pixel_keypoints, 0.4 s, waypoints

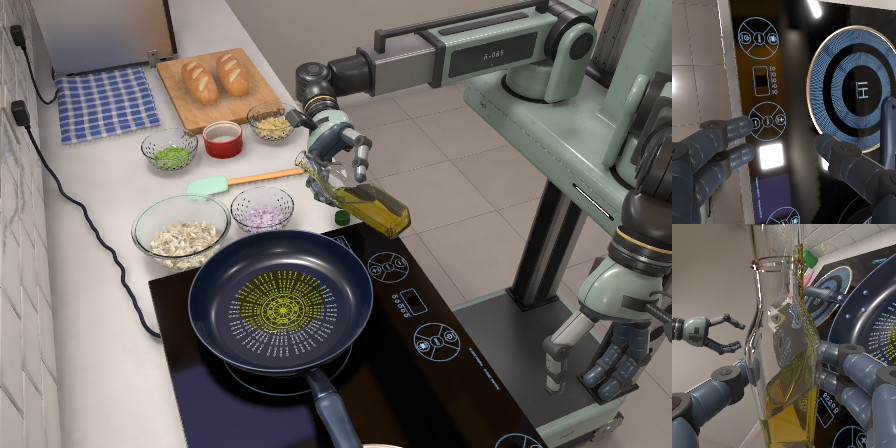R 16 -57 876, 23 77 -59, -66 57 49, 40, tips 0 -28 145, 12 29 146, -12 29 146. L 268 173 637, -23 90 36, -92 -8 -39, 46, tips 0 32 145, 12 -32 147, -12 -31 147. Camera 791, 1 -73 -68

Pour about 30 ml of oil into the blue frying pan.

R494294543516361558491380541t500535484i500470489m500470489 L786592500716733499765732501t500501500i500500500m500499500
